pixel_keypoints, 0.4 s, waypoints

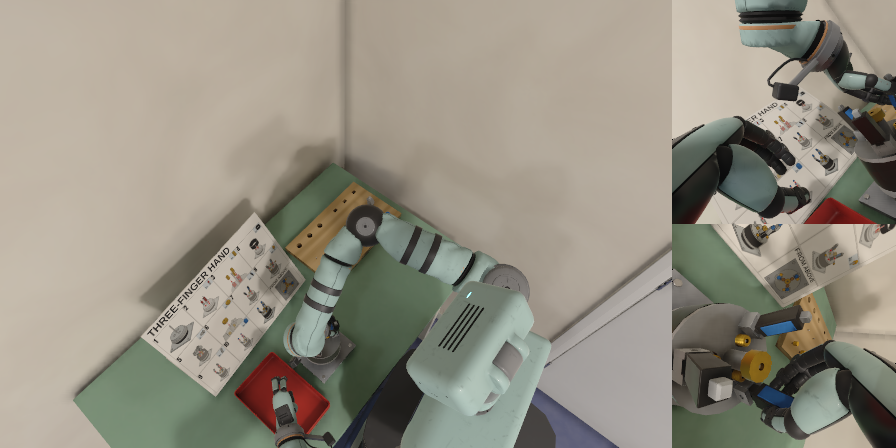R -7 273 1180, 59 43 69, -31 -66 68, 14, tips 13 25 104, 20 53 105, 5 51 105. L -120 397 1082, -5 -10 99, 44 89 12, 24, tips 13 -21 104, 18 -58 105, 4 -58 105. Base. Camera 2086, -1 -53 -85

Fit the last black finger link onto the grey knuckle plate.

R471632501499657506497647498t501511496i499496499m500493498 L447781499453753499446733500t500500500i500500500m500500500 B500500500
